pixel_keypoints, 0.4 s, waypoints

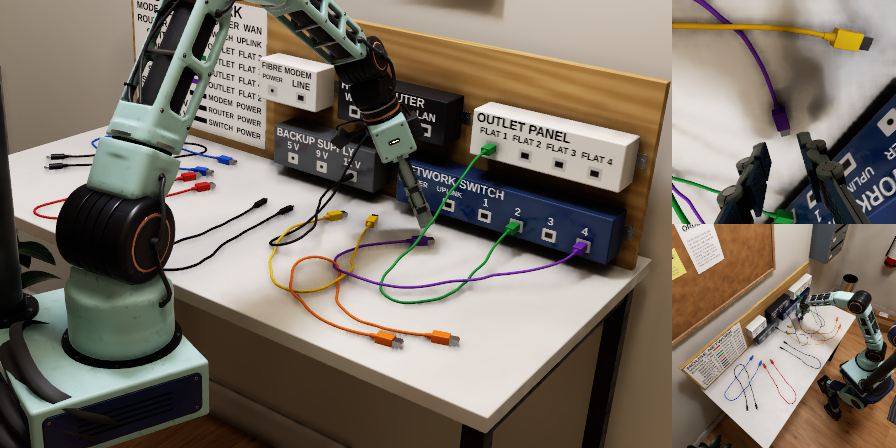R 143 -24 1606, 38 82 43, -11 -42 90, 32. Base. Camera 1492, 4 -91 -41

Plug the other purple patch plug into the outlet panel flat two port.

R553420513580520512575500512 B500500500
